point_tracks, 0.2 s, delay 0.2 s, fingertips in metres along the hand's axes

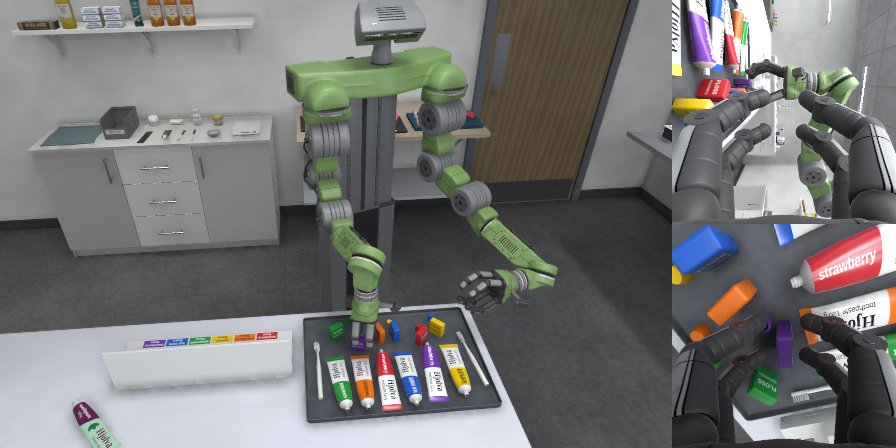R 78 303 1267, 2 84 54, -21 54 -82, 30, tips 18 -23 147, 18 22 146, -18 22 146, -18 -23 146. L 351 195 1263, -93 22 -31, -1 -84 -55, 24, tips 18 20 146, 18 -20 146, -18 -20 147, -18 20 146. Base. Camera 1005, -1 -84 -55
0: (364.7, 302.1, 1.202)
1: (365.4, 328.7, 1.287)
2: (362.4, 342.1, 1.247)
3 thumb: (0.018, -0.023, 0.147)
4 index: (0.018, 0.022, 0.146)
5 middle: (-0.018, 0.022, 0.146)
6 ring: (-0.018, -0.023, 0.146)
10: (502.0, 284.2, 1.300)
11: (466.7, 289.4, 1.251)
12: (464.4, 301.7, 1.275)
13 thumb: (0.018, 0.020, 0.146)
14 index: (0.018, -0.020, 0.146)
15 middle: (-0.018, -0.020, 0.147)
16 ring: (-0.018, 0.020, 0.146)
base: (0.000, 0.000, 0.000)

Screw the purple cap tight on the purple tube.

0: (364.5, 304.2, 1.207)
1: (364.8, 331.8, 1.288)
2: (362.5, 342.6, 1.256)
3 thumb: (0.018, -0.017, 0.147)
4 index: (0.018, 0.018, 0.146)
5 middle: (-0.018, 0.016, 0.146)
6 ring: (-0.018, -0.019, 0.146)
10: (501.9, 283.9, 1.300)
11: (466.7, 289.1, 1.251)
12: (464.3, 301.5, 1.275)
